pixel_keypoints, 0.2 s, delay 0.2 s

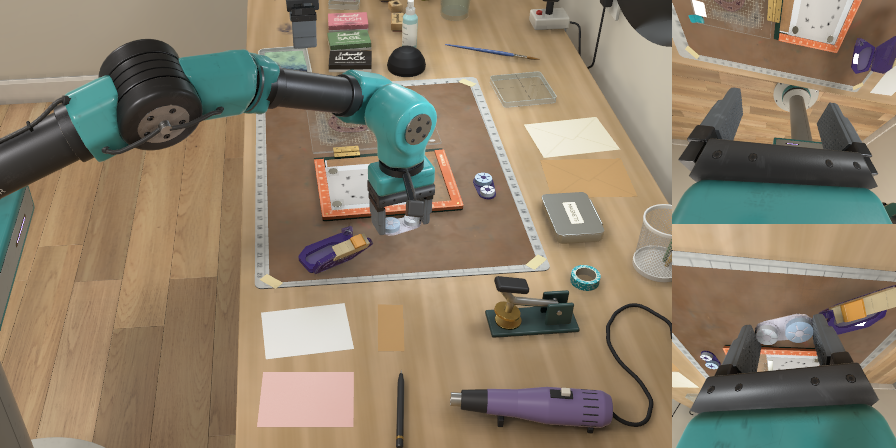R 105 -11 1426, 4 78 63, -95 23 -23, 66. L -57 -337 1497, 2 78 62, 10 62 -78, 94. Camera 972, -2 -78 -62

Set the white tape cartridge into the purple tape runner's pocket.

R550385495573483481526471509 L462121500
